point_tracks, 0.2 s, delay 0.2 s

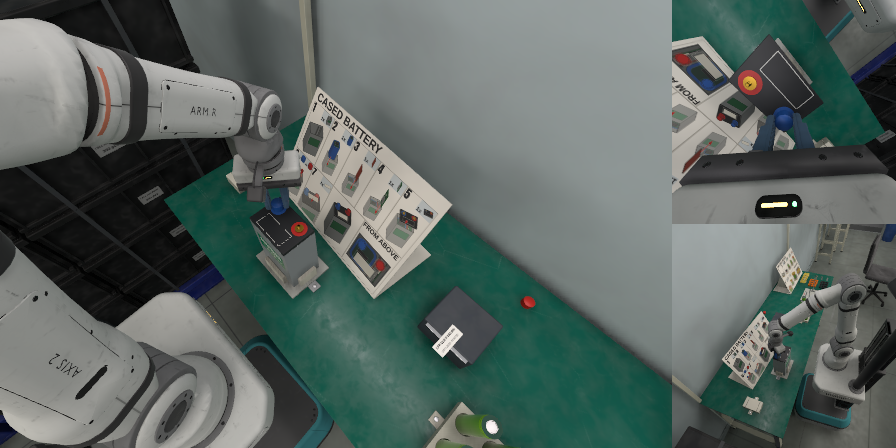R -119 -45 641, 0 51 86, -100 8 -5, 24. Base. Camera 1537, 0 -51 -86
0: (264.6, 160.4, 0.538)
1: (287.0, 200.1, 0.642)
2: (265.0, 201.9, 0.640)
base: (0.000, 0.000, 0.000)

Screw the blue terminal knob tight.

0: (264.6, 162.1, 0.540)
1: (279.2, 205.1, 0.640)
2: (273.0, 199.3, 0.647)
